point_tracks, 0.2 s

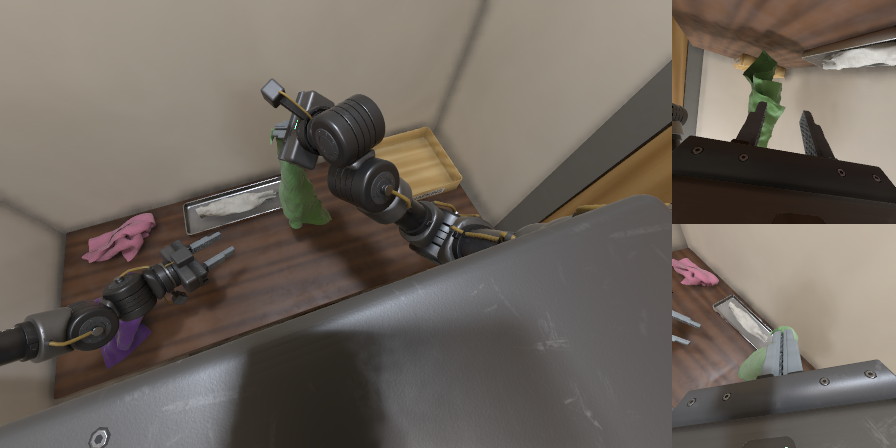R -102 -172 547, -56 -25 79, 32 -95 -7, 2. L -276 50 716, 66 -46 59, -72 -62 32, 45. Base. Camera 819, 0 -46 -89
0: (312.8, 130.6, 0.452)
1: (278.4, 136.2, 0.548)
2: (282.0, 124.8, 0.546)
10: (172.9, 271.1, 0.645)
11: (213.7, 235.1, 0.726)
12: (229.6, 252.1, 0.706)
base: (0.000, 0.000, 0.000)

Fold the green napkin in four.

0: (311.9, 130.8, 0.452)
1: (278.8, 136.7, 0.549)
2: (280.7, 124.0, 0.544)
10: (175.7, 269.2, 0.644)
11: (216.3, 233.4, 0.725)
12: (232.3, 250.4, 0.704)
